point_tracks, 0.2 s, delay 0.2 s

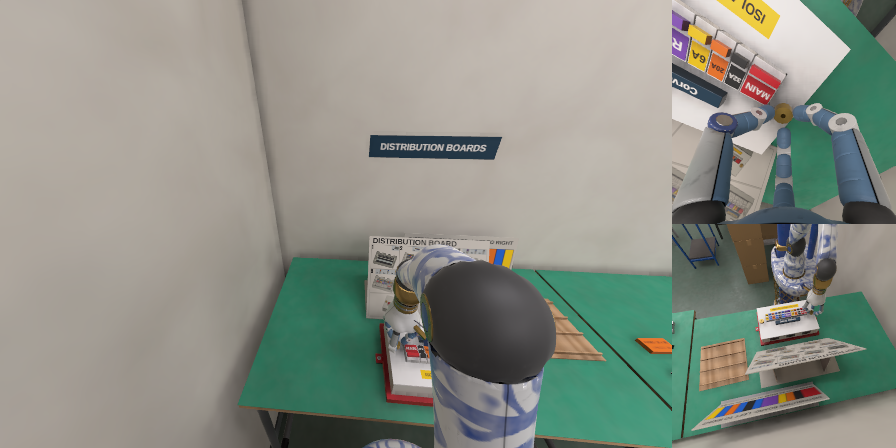R 174 333 645, -1 86 51, -100 -1 1, 25, tips 0 -21 147, 17 11 146, -18 10 146. Base. Camera 722, 0 -86 -51
0: (402.3, 311.6, 0.584)
1: (403.5, 339.2, 0.645)
2: (387.7, 338.9, 0.646)
3: (0.000, -0.021, 0.147)
4: (0.017, 0.011, 0.146)
5: (-0.018, 0.010, 0.146)
base: (0.000, 0.000, 0.000)

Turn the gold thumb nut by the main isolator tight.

0: (401.9, 312.4, 0.586)
1: (398.2, 334.9, 0.660)
2: (393.0, 344.7, 0.634)
3: (0.000, -0.016, 0.147)
4: (0.014, 0.008, 0.146)
5: (-0.014, 0.008, 0.146)
